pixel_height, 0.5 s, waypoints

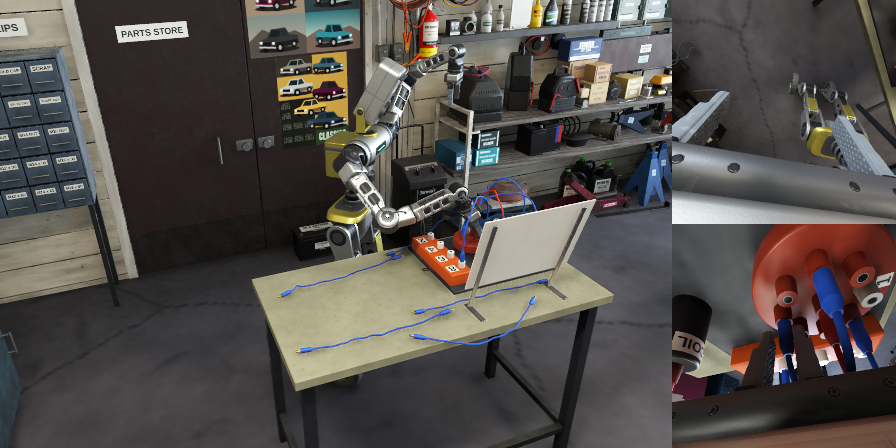R 531 1027 1925, 46 88 10, -25 2 97, 21. L 512 631 2464, 0 100 0, -42 0 -91, 110. Base. Camera 1151, -2 45 89, 100 4 0

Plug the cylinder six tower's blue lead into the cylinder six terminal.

R471220175493500529500 L452098520 B500500500
